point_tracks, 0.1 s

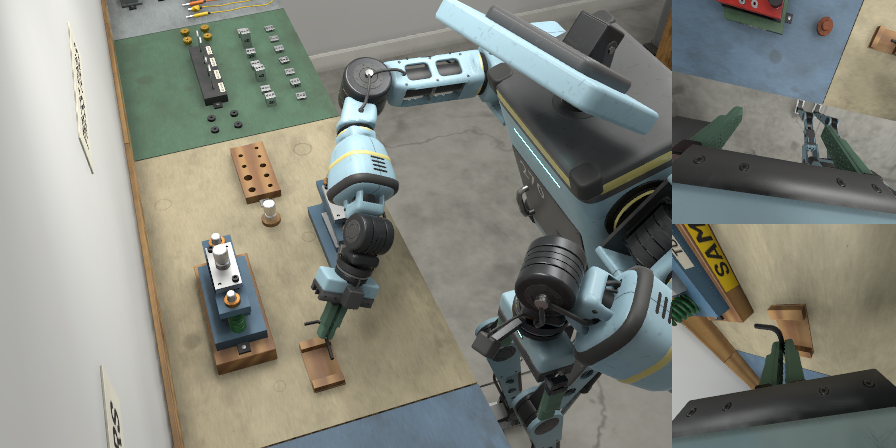R -18 201 1356, -37 88 30, 86 19 48, 5. L 256 203 981, 4 69 72, -30 -68 67, 110. Base. Camera 2060, -4 -69 -72
0: (349.1, 275.4, 1.319)
1: (319.4, 329.3, 1.350)
2: (331.0, 330.9, 1.362)
10: (537.6, 320.0, 0.895)
11: (501.9, 335.2, 1.025)
12: (547.0, 413.6, 0.938)
base: (0.000, 0.000, 0.000)

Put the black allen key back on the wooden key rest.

0: (350.8, 288.9, 1.326)
1: (321.8, 342.1, 1.357)
2: (330.7, 343.1, 1.368)
10: (537.7, 319.6, 0.895)
11: (501.9, 334.8, 1.025)
12: (547.0, 413.2, 0.938)
